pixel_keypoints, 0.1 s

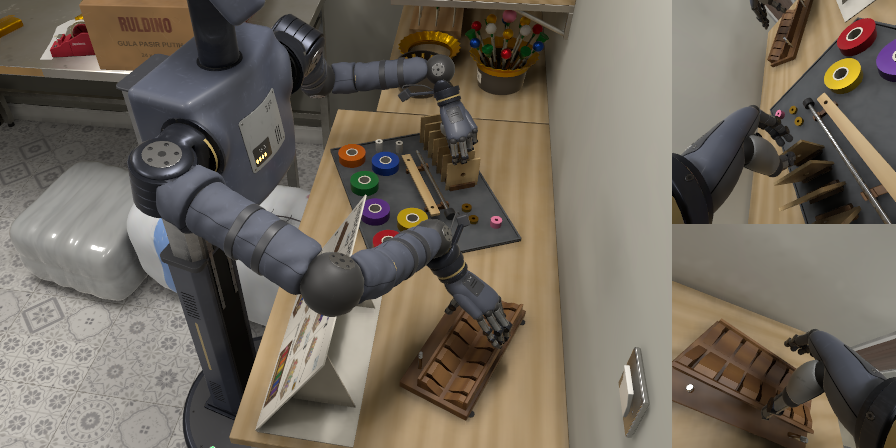R 280 195 1317, 4 72 69, 84 35 -42, 96, tips 15 -12 123, 21 106 124, 4 106 125, -13 107 122, -28 104 102. L 306 -173 1682, 22 67 71, -23 -67 71, 15, tips 15 -31 124, 24 -61 125, 6 -62 125, -10 -40 66, -21 -39 60. Base. Camera 1170, -4 -72 -69

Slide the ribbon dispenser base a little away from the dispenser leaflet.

R644594508612634508665670507t500500500m500500500 L613343500616393498620403501t500498499i500502499m500501499r500500499l500500499
